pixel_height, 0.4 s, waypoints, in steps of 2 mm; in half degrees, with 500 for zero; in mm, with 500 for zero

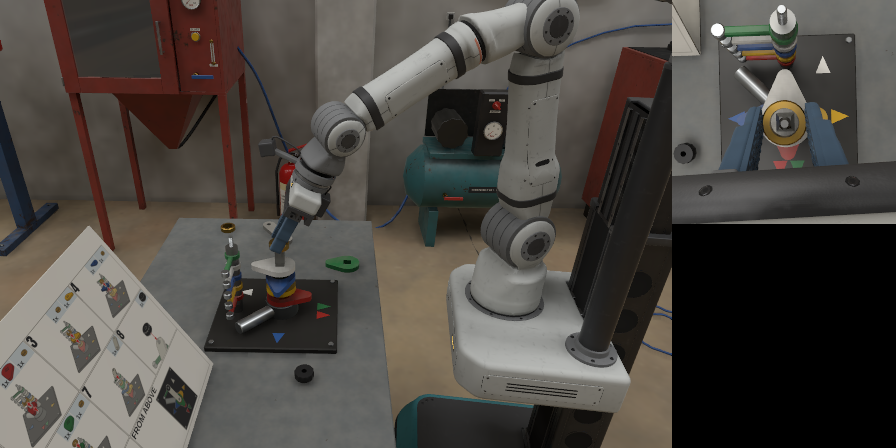R -95 446 762, -45 89 -2, -4 -1 100, 33. Camera 1434, 1 48 88, 100 -1 0

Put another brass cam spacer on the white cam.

R278253479499500500494
